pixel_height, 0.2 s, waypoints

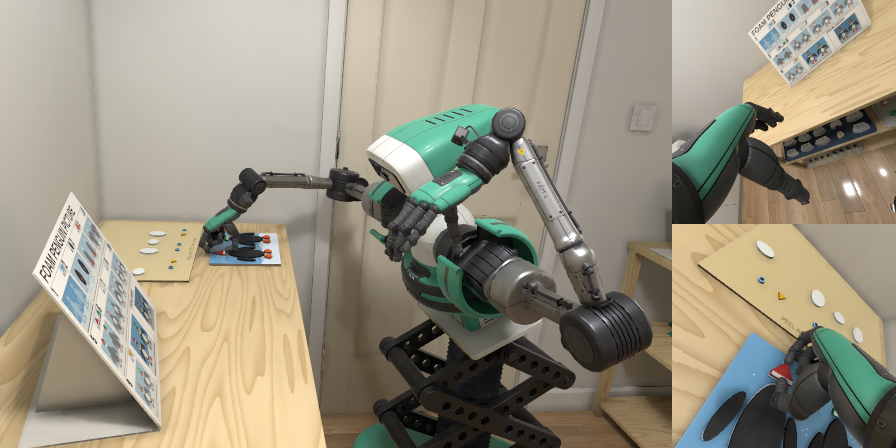R -279 554 1447, 12 99 2, -98 12 -14, 11, tips 17 29 106, 18 66 107, 6 45 65, -10 42 58, -22 41 53. L 162 289 838, -1 100 0, 95 1 31, 96, tips 15 12 123, 21 -106 124, 4 -106 125, -13 -107 122, -28 -104 102. Base. Camera 561, 2 29 96, 100 -7 0

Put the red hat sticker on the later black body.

R220253008500500501504t500497500i500502500m500500501r500499501l501499501 L424247273500499499500 B500500500
